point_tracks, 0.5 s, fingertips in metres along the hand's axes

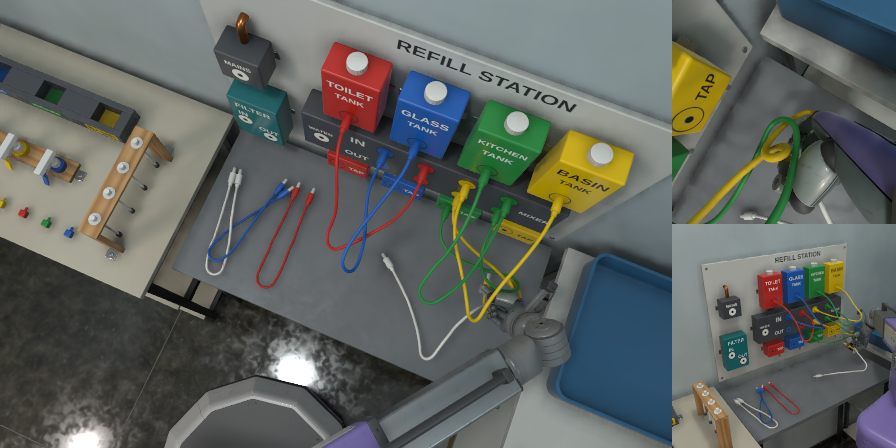R 308 131 1172, -64 -44 63, 59 25 77, 0, tips 15 36 105, 19 58 103, 7 33 70, -8 29 65, -17 31 57. Base. Camera 2017, -1 -25 -97
0: (530.9, 316.5, 1.097)
1: (479.9, 284.5, 1.165)
2: (483.5, 286.0, 1.180)
3 thumb: (0.015, 0.036, 0.105)
4 index: (0.019, 0.058, 0.103)
5 middle: (0.007, 0.033, 0.070)
6 ring: (-0.008, 0.029, 0.065)
7 little: (-0.017, 0.031, 0.057)
base: (0.000, 0.000, 0.000)

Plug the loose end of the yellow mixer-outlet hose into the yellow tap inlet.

0: (539.8, 284.7, 1.100)
1: (490.2, 246.3, 1.138)
2: (490.0, 249.1, 1.156)
3 thumb: (0.021, 0.063, 0.082)
4 index: (0.025, 0.033, 0.082)
6 ring: (-0.008, 0.029, 0.064)
7 little: (-0.016, 0.031, 0.058)
